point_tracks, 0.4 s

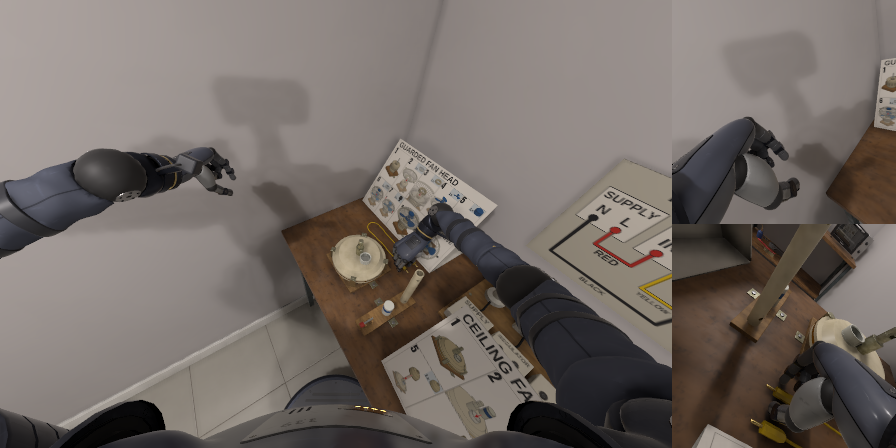R 242 150 790, 2 66 75, -86 39 -33, 14, tips 15 26 125, 15 67 125, 6 43 74, -10 40 66, -21 40 60. L -250 -96 527, 26 36 90, 0 93 -38, 14, tips 15 -26 124, 15 -68 126, 6 -43 74, -10 -40 66, -21 -39 60. Base. Head 0 50. Camera 716, 0 -64 -76
0: (411.7, 245.7, 0.700)
1: (407.3, 263.5, 0.796)
2: (399.9, 267.9, 0.785)
3: (0.015, 0.026, 0.125)
4: (0.015, 0.067, 0.125)
5: (0.006, 0.043, 0.074)
6: (-0.010, 0.040, 0.066)
7: (-0.021, 0.040, 0.060)
10: (184.7, 148.6, 0.419)
11: (227.3, 188.6, 0.520)
12: (229.9, 176.1, 0.533)
13: (0.015, -0.026, 0.124)
14: (0.015, -0.068, 0.126)
15: (0.006, -0.043, 0.074)
16: (-0.010, -0.040, 0.066)
17: (-0.021, -0.039, 0.060)
base: (0.000, 0.000, 0.000)
head: (0.001, 0.871)

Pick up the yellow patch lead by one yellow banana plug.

0: (411.6, 246.4, 0.703)
1: (405.8, 265.1, 0.796)
2: (401.5, 267.6, 0.789)
3: (0.015, 0.037, 0.125)
4: (0.016, 0.058, 0.125)
5: (0.006, 0.044, 0.074)
7: (-0.022, 0.040, 0.059)
10: (185.4, 148.4, 0.420)
11: (227.7, 188.4, 0.521)
12: (230.3, 176.0, 0.534)
head: (0.001, 0.870)
